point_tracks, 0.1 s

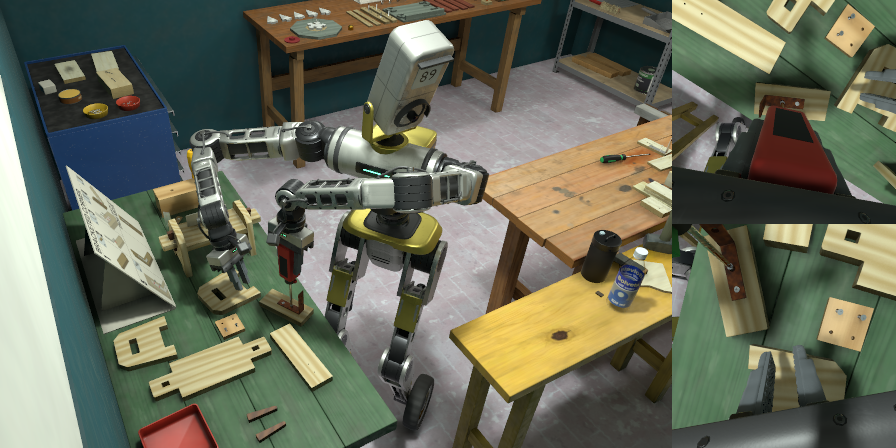R -249 155 1531, 25 85 47, -52 53 -67, 20. L -117 104 1459, -7 82 57, -78 -40 48, 42. Base. Camera 1988, 1 -78 -63
0: (225.3, 244.0, 1.474)
1: (245.5, 277.1, 1.544)
2: (236.0, 286.1, 1.517)
10: (289.9, 225.3, 1.390)
11: (279.7, 258.7, 1.474)
12: (297.8, 269.5, 1.444)
base: (0.000, 0.000, 0.000)

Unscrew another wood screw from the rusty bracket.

0: (224.9, 244.4, 1.474)
1: (245.1, 277.5, 1.544)
2: (235.6, 286.5, 1.517)
10: (289.9, 228.4, 1.395)
11: (281.2, 262.5, 1.476)
12: (296.3, 271.5, 1.451)
